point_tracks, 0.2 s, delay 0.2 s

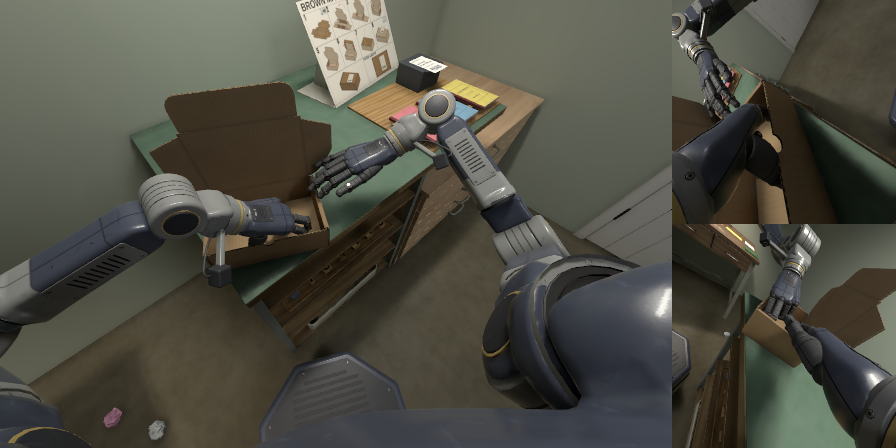R 33 -68 576, -30 63 72, -91 4 -42, 14, tips 55 104 74, 27 126 112, 5 141 114, -16 130 111, -40 123 85. L -121 35 542, -7 38 92, -93 30 -20, 96, tips 17 8 123, 24 -106 124, 7 -107 125, -10 -41 66, -21 -39 60. Base. Head -14 54. Camera 1297, 0 -58 -81
0: (370.4, 149.8, 0.489)
1: (355.8, 193.4, 0.583)
2: (342.7, 193.3, 0.568)
3: (0.055, 0.104, 0.074)
4: (0.027, 0.126, 0.112)
5: (0.005, 0.141, 0.114)
6: (-0.016, 0.130, 0.111)
7: (-0.040, 0.123, 0.085)
10: (270.2, 216.9, 0.431)
11: (252.7, 247.6, 0.530)
12: (305.0, 231.1, 0.553)
13: (0.017, 0.008, 0.123)
14: (0.024, -0.106, 0.124)
15: (0.007, -0.107, 0.125)
16: (-0.010, -0.041, 0.066)
17: (-0.021, -0.039, 0.060)
base: (0.000, 0.000, 0.000)
head: (-0.251, 0.950)

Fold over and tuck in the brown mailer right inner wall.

0: (377.1, 140.6, 0.476)
1: (360.4, 187.1, 0.569)
2: (342.3, 185.7, 0.547)
3: (0.056, 0.104, 0.074)
4: (0.027, 0.141, 0.100)
5: (0.004, 0.152, 0.103)
6: (-0.017, 0.142, 0.101)
7: (-0.040, 0.123, 0.086)
10: (268.9, 220.0, 0.437)
11: (253.3, 249.5, 0.539)
12: (304.7, 232.7, 0.559)
13: (0.019, 0.007, 0.123)
17: (-0.022, -0.039, 0.059)
base: (0.000, 0.000, -0.001)
head: (-0.248, 0.949)
